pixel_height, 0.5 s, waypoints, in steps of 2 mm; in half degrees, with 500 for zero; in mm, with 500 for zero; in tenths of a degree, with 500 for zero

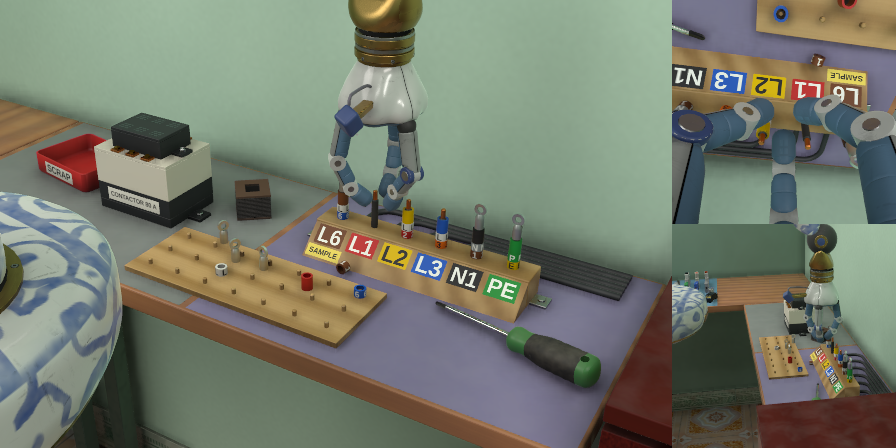R 51 426 846, 1 100 0, -59 0 81, 17, tips 0 -17 146, 15 8 147, -14 8 146. Base. Camera 1243, 0 48 88, 100 -1 0

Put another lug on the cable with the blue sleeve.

R261230385500435501501t500500500i500500500m499500500 B500500500
